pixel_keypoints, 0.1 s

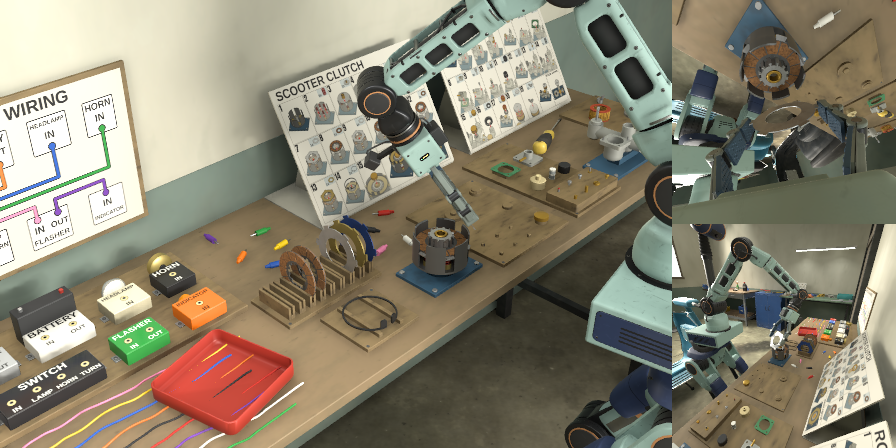R 223 -42 1575, 56 63 54, -24 -51 83, 108. Base. Camera 1778, -2 -85 -53

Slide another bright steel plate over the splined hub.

R583421508628511510605460506 B500500500
